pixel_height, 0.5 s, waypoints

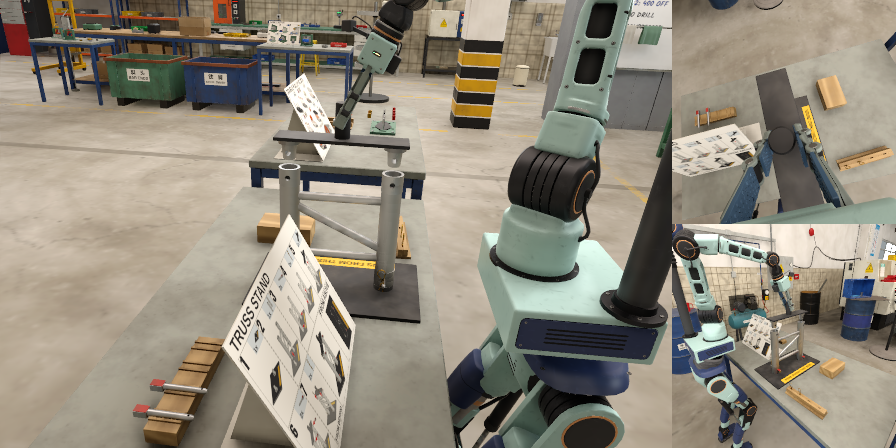R 24 235 1060, -43 90 4, 11 0 99, 34. Base. Camera 671, 2 42 91, 100 -4 0

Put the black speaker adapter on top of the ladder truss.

R342134395501500500466 B500500500
